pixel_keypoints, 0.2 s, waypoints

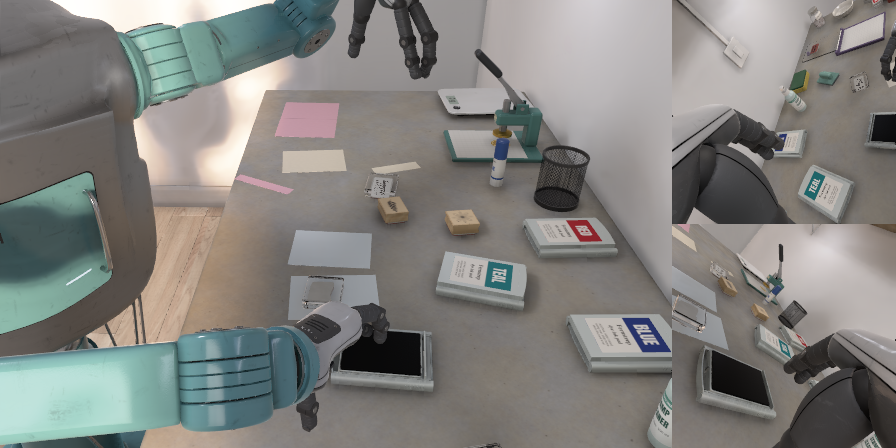R 5 159 632, 20 64 74, 56 -70 45, 96, tips 15 -12 123, 21 106 124, 4 106 125. L 66 -222 797, 0 84 54, -69 -39 61, 96, tips 15 12 123, 21 -106 124, 4 -106 125. Camera 575, 0 -84 -54

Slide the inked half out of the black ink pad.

R478631500t500500500 L555130502
